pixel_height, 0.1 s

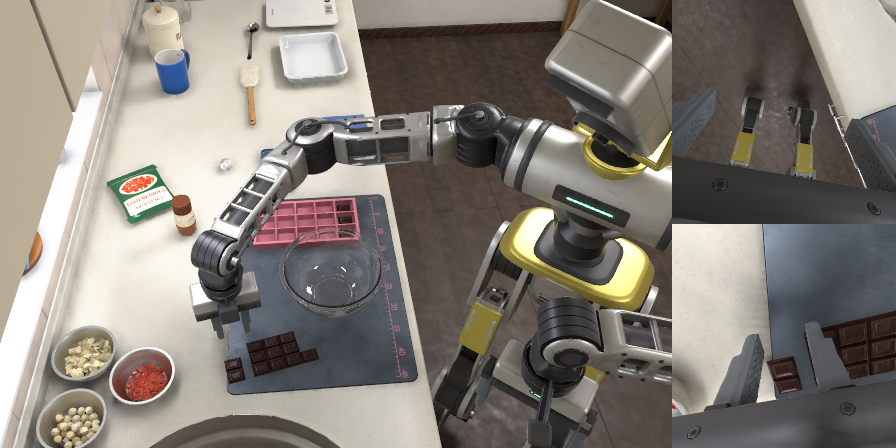R -185 966 639, 2 100 0, 96 -1 28, 37. L 250 783 374, 0 100 0, -83 0 56, 110. Base. Camera 1011, 0 73 68, 100 0 0

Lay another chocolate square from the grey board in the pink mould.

R230349040500499501500 L524419228 B500500500
